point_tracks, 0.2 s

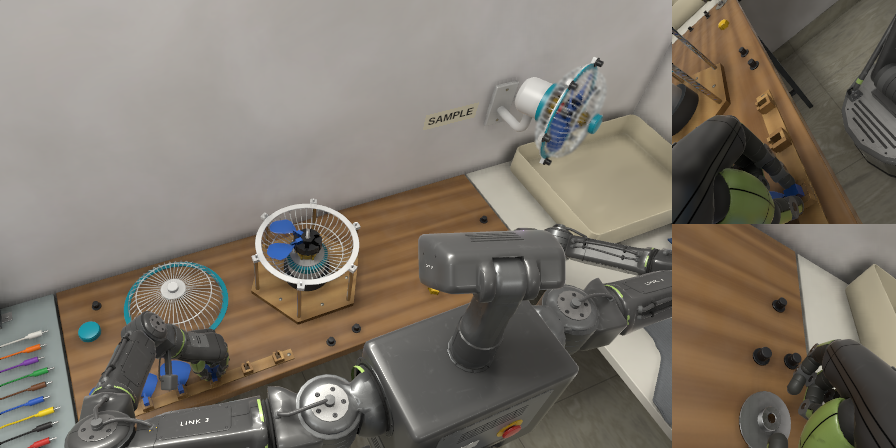R 456 93 1535, -6 65 76, -1 -76 65, 22, tips 16 21 107, 17 73 107, 6 44 74, -10 40 66, -22 39 60. L -260 319 1278, -4 69 73, -92 26 -30, 0, tips 15 -37 125, 16 -58 126, 6 -43 74, -10 -40 66, -22 -39 60. Base. Camera 1222, 6 -65 -76
0: (528.0, 228.9, 1.445)
1: (515.6, 266.0, 1.521)
2: (512.2, 252.8, 1.549)
3: (0.016, 0.021, 0.107)
4: (0.017, 0.073, 0.107)
5: (0.006, 0.044, 0.074)
6: (-0.010, 0.040, 0.066)
7: (-0.022, 0.039, 0.060)
10: (205.8, 342.6, 1.191)
11: (207.6, 374.9, 1.275)
12: (216.8, 371.7, 1.281)
13: (0.015, -0.037, 0.125)
14: (0.016, -0.058, 0.126)
15: (0.006, -0.043, 0.074)
16: (-0.010, -0.040, 0.066)
17: (-0.022, -0.039, 0.060)
base: (0.000, 0.000, 0.000)

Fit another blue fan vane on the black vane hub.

0: (528.0, 228.9, 1.444)
1: (515.6, 266.0, 1.521)
2: (512.1, 252.7, 1.549)
4: (0.016, 0.073, 0.108)
10: (205.7, 342.1, 1.190)
11: (207.6, 374.5, 1.274)
12: (216.8, 371.3, 1.280)
13: (0.016, -0.049, 0.120)
14: (0.018, -0.047, 0.121)
15: (0.006, -0.043, 0.072)
16: (-0.010, -0.040, 0.063)
17: (-0.021, -0.040, 0.058)
